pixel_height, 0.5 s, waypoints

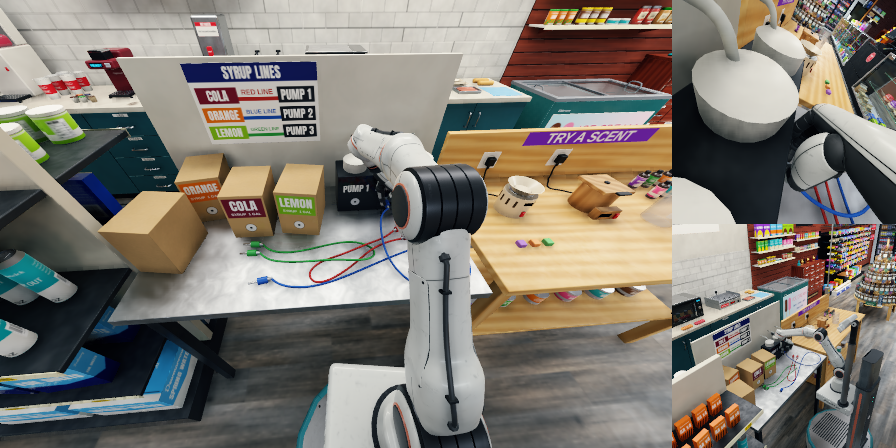R 202 559 682, -7 99 12, 99 8 -6, 12, tips 19 51 176, 34 85 178, 8 83 178, -14 62 79, -32 60 72. Base. Camera 623, 0 70 71, 100 0 0

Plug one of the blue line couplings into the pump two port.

R385199064501499500488t504526490i497484494m500486494r500500500l501500500 B500500500
